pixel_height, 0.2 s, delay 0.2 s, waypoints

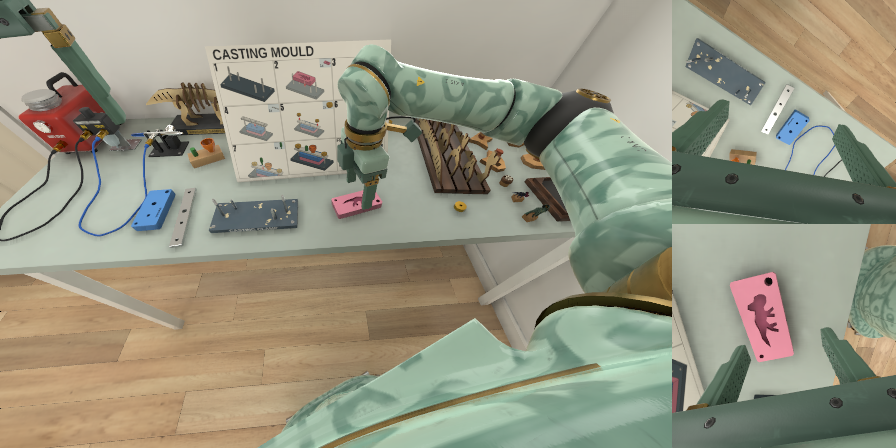R 50 349 350, 1 100 0, 34 0 -94, 75. L -310 130 231, 0 100 0, -90 0 -43, 110. Base. Camera 430, 0 80 59, 100 0 0

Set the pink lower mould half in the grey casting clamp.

R351197035500499500500 L048122300
